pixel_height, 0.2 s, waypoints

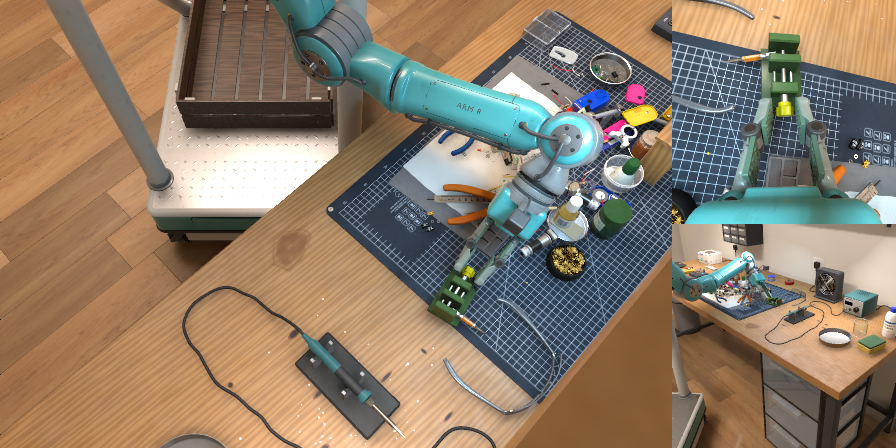R 199 827 343, -49 71 -51, -82 -17 55, 24. Camera 858, -1 89 45, 100 1 0

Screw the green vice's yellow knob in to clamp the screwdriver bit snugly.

R475267031518500526500
